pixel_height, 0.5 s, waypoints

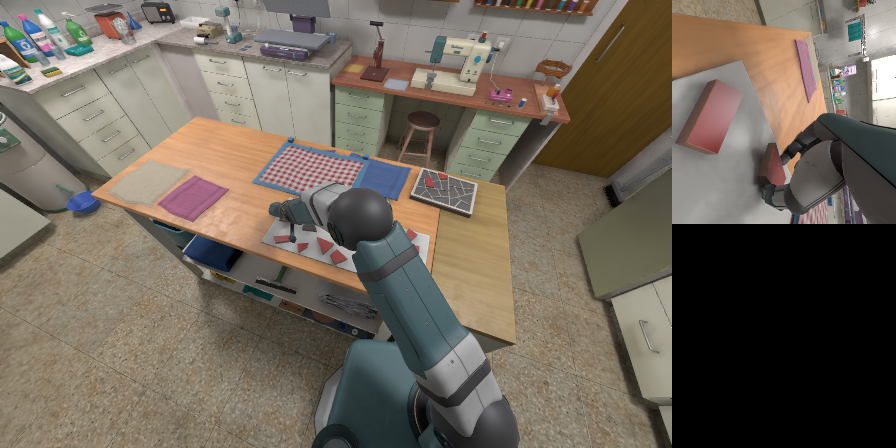R -186 710 576, 17 85 49, -93 -3 37, 18, tips 15 24 124, 15 68 125, 6 44 72. Base. Head 19 53. Camera 733, 0 80 60, 100 0 0

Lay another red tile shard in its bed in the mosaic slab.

R289215024461550527485t500504500i500497499m500500497 B500500500
